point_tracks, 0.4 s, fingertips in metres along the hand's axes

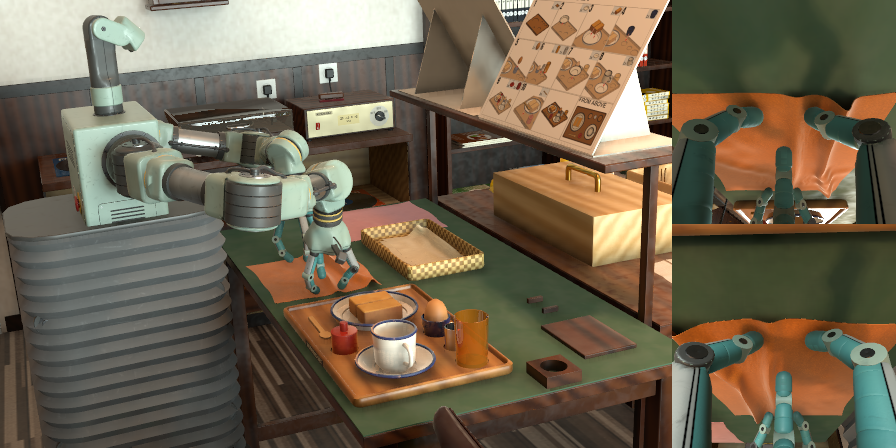R -20 119 1910, -2 85 52, -98 -12 16, 46, tips 0 -31 146, 27 16 146, -27 15 146. L -75 69 2079, 14 99 6, 68 -14 72, 45, tips 0 31 147, 27 -16 146, -26 -15 147. Base. Camera 702, -6 -95 -30
0: (326.4, 231.5, 1.847)
1: (341.1, 282.5, 1.904)
2: (310.1, 278.3, 1.915)
3 thumb: (0.000, -0.031, 0.146)
4 index: (0.027, 0.016, 0.146)
5 middle: (-0.027, 0.015, 0.146)
10: (294.3, 201.2, 2.073)
11: (312.1, 251.3, 2.103)
12: (291.8, 256.0, 2.056)
13 thumb: (0.000, 0.031, 0.147)
14 index: (0.027, -0.016, 0.146)
15 middle: (-0.026, -0.015, 0.147)
base: (0.000, 0.000, 0.000)

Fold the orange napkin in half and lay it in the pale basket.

0: (328.3, 234.2, 1.848)
1: (340.2, 284.7, 1.907)
2: (314.5, 281.1, 1.915)
3 thumb: (0.000, -0.025, 0.146)
4 index: (0.023, 0.014, 0.146)
5 middle: (-0.021, 0.012, 0.146)
10: (295.7, 203.1, 2.077)
11: (311.2, 253.7, 2.102)
12: (295.3, 257.3, 2.065)
13 thumb: (0.000, 0.025, 0.147)
14 index: (0.020, -0.012, 0.146)
15 middle: (-0.019, -0.011, 0.146)
